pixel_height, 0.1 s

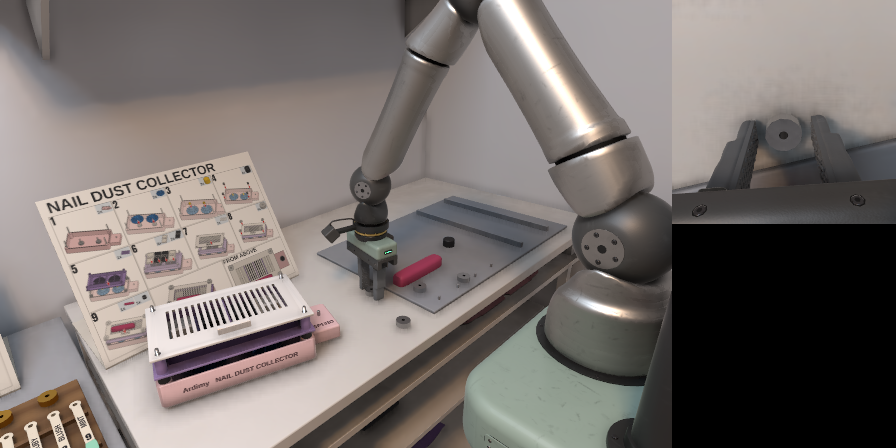R 50 477 782, -1 100 0, -51 -1 86, 40. Base. Camera 492, -2 39 92, 100 5 0

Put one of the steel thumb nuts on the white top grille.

R370287015500500500460 B500500500
